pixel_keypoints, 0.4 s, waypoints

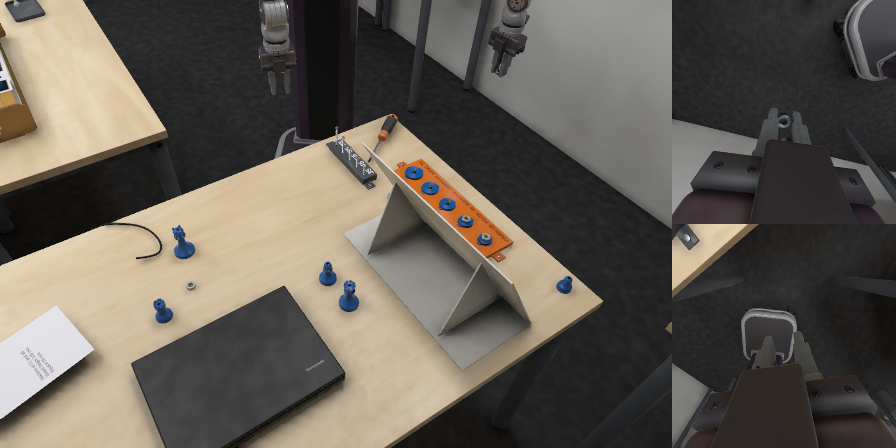R -160 -387 1469, -1 67 75, -98 15 -15, 28. L 499 -471 1573, -2 66 75, -64 -58 50, 19. Base. Camera 942, 0 -67 -75

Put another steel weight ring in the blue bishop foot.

R440239500452295500435298500 L671214500658267497664271503 B517398589
